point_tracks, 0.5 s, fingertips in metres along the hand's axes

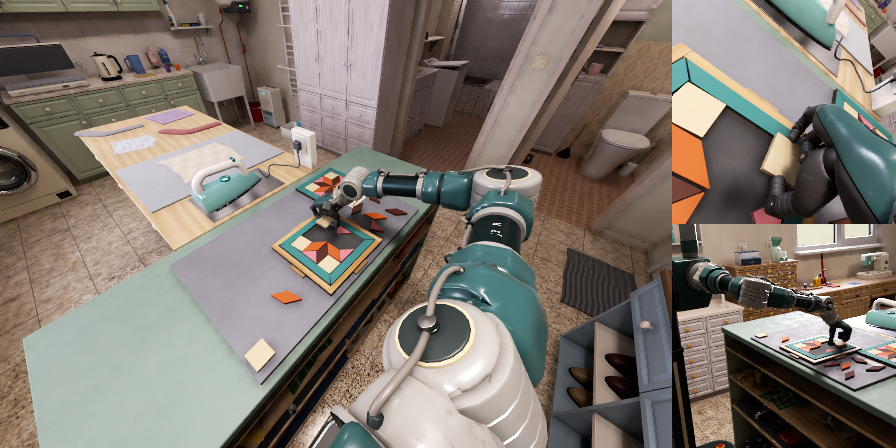R -36 -4 776, 0 73 68, -77 -44 47, 27, tips 16 18 107, 16 76 108, 6 45 63, -10 42 57, -22 41 51. Base. Head -48 44. Camera 574, 0 -72 -70
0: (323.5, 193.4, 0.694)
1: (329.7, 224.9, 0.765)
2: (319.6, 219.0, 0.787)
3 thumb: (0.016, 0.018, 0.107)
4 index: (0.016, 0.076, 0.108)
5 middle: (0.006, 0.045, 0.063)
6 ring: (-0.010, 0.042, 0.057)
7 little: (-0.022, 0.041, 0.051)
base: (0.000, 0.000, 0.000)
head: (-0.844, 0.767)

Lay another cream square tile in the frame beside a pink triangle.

0: (323.7, 195.2, 0.700)
1: (328.2, 225.3, 0.774)
2: (321.3, 221.3, 0.789)
3 thumb: (0.016, 0.024, 0.105)
4 index: (0.017, 0.070, 0.106)
7 little: (-0.021, 0.041, 0.052)
